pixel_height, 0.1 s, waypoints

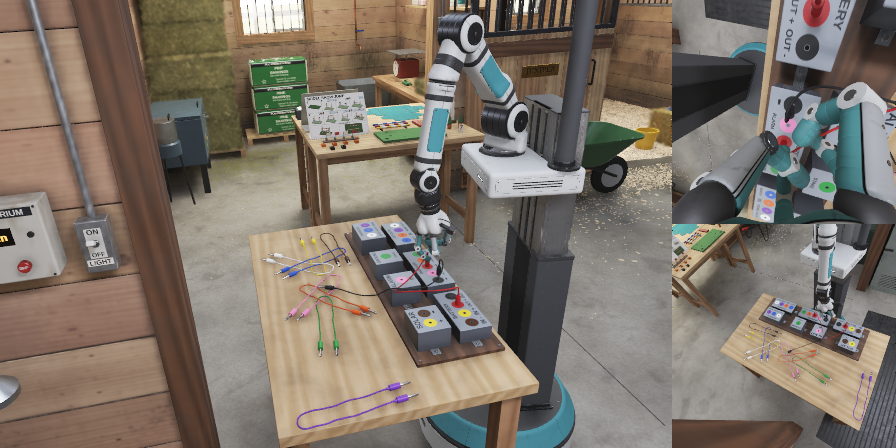R 279 756 1370, 19 98 -2, -84 17 51, 49, tips 0 28 100, 26 -9 109, 21 28 147, -21 28 146, -26 -9 108. Base. Camera 891, -2 42 91, 100 5 0

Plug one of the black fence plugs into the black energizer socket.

R437251143502495521500t500500500i500500500m500499500r500500500l501500500 B500500500
